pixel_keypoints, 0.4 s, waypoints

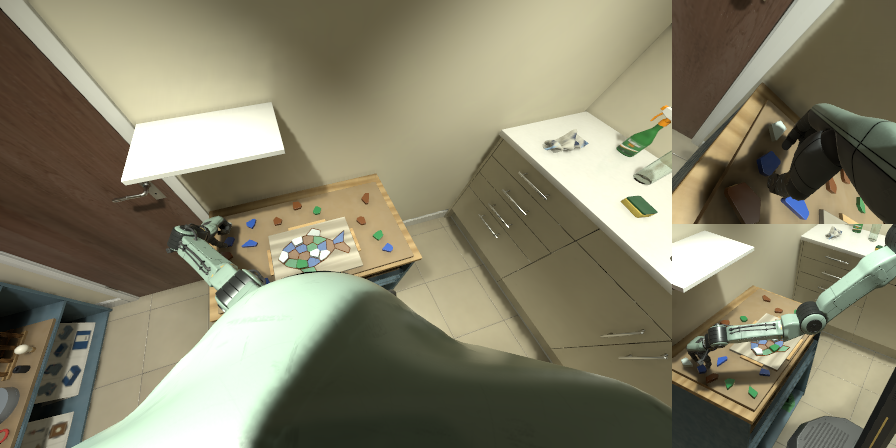R -487 61 982, 20 49 85, -18 -84 52, 29, tips 20 23 149, 20 90 150, 8 52 89, -14 49 79. Base. Camera 936, 0 -53 -85

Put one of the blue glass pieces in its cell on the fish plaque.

R374506528391533523392515529t500498500i500501500m500500500r500500500 B500500500
